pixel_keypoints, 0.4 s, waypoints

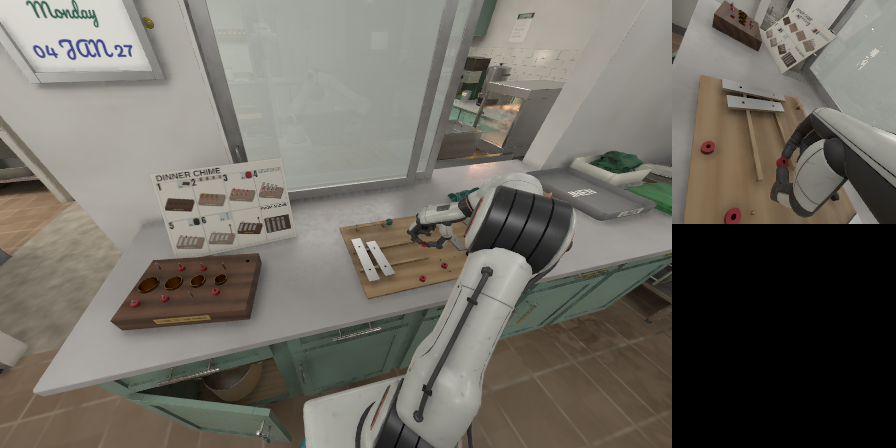R 326 78 837, -4 76 65, -89 -32 32, 5, tips 24 47 154, 26 82 157, 9 63 93, -14 59 82, -31 58 74. Base. Camera 1563, 0 -77 -64

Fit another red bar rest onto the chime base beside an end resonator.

R576478443570519450566518446t500502499i500497499m500500501r500501501l501500501 B500500500
